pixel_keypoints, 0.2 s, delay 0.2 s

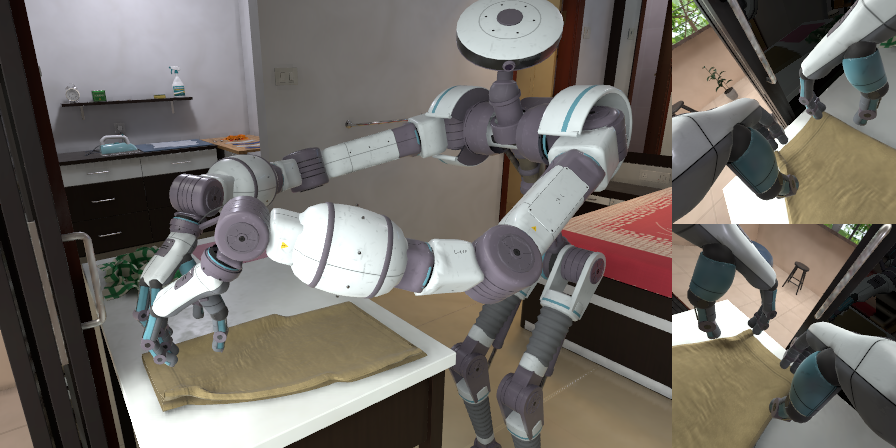R -307 187 926, 16 95 26, -63 31 -71, 55, tips 21 21 153, 30 96 154, 6 98 154. L -246 212 811, 6 90 43, 98 -14 16, 57, tips 21 -19 153, 30 -96 155, 6 -96 154. Base. Camera 1394, -3 -95 -30

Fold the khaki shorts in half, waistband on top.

R311575485345644489309673483t500499499i500501500m500499500 L327611505365687508317702503t500500500i500500500m500500500 B500500500
